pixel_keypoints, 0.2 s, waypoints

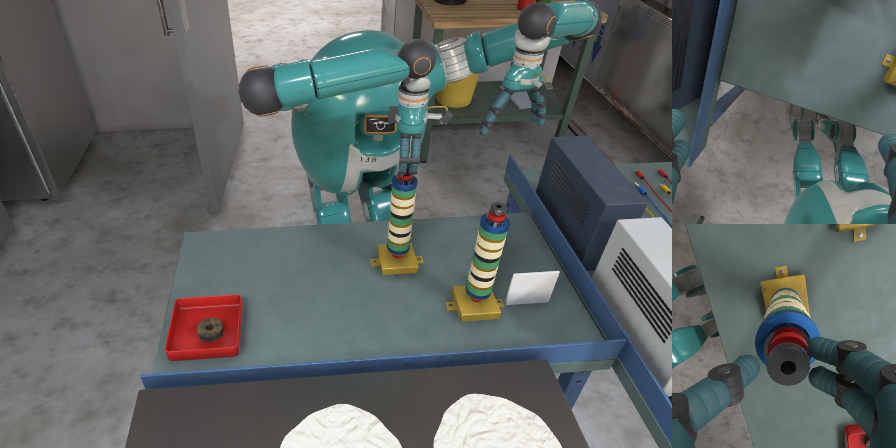R 153 -133 1124, 0 77 64, -3 64 -77, 33, tips 0 -26 146, 12 24 147, -12 25 147. L 412 -235 1204, 1 77 63, -93 23 -27, 126, tips 0 75 145, 12 -74 146, -12 -74 146. Base. Camera 913, -1 -77 -64

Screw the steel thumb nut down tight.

R574334500561398499575418499t500500500i500499500m500500500 L685276500t500500500i500500500m500500500 B500500500
